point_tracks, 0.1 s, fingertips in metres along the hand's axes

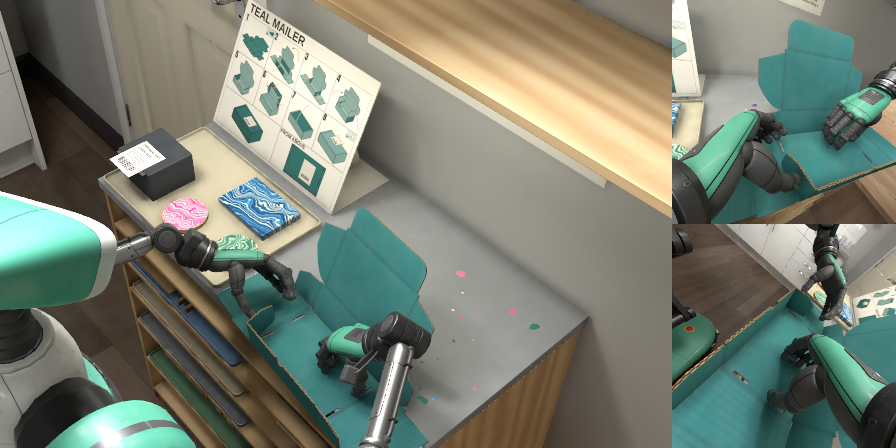R 12 267 1507, -4 73 68, -71 -50 50, 54, tips 18 16 124, 21 84 125, 4 87 124, -12 86 122, -27 88 109. L -116 144 1578, 49 87 3, -81 46 -36, 64, tips 13 -7 124, 21 -85 125, 4 -85 125, -12 -86 121, -28 -88 109. Base. Camera 2083, 1 -71 -70
0: (345.5, 332.8, 1.426)
1: (357.8, 390.7, 1.488)
2: (326.9, 365.5, 1.525)
3 thumb: (0.018, 0.016, 0.124)
4 index: (0.021, 0.084, 0.125)
5 middle: (0.004, 0.087, 0.124)
6 ring: (-0.012, 0.086, 0.122)
7 little: (-0.027, 0.088, 0.109)
10: (238.3, 244.7, 1.575)
11: (251.2, 314.2, 1.563)
12: (290.0, 291.3, 1.593)
13 thumb: (0.013, -0.007, 0.124)
14 index: (0.021, -0.085, 0.125)
15 middle: (0.004, -0.085, 0.125)
16 ring: (-0.012, -0.086, 0.121)
17 little: (-0.028, -0.088, 0.109)
base: (0.000, 0.000, 0.000)

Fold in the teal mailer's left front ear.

0: (348.1, 338.9, 1.432)
1: (360.9, 397.8, 1.493)
2: (327.6, 370.5, 1.533)
3 thumb: (0.015, 0.010, 0.124)
5 middle: (0.004, 0.085, 0.125)
7 little: (-0.027, 0.088, 0.110)
10: (247.4, 252.9, 1.562)
11: (261.2, 322.9, 1.551)
12: (299.2, 299.8, 1.581)
13 thumb: (0.016, -0.009, 0.125)
15 middle: (0.004, -0.086, 0.125)
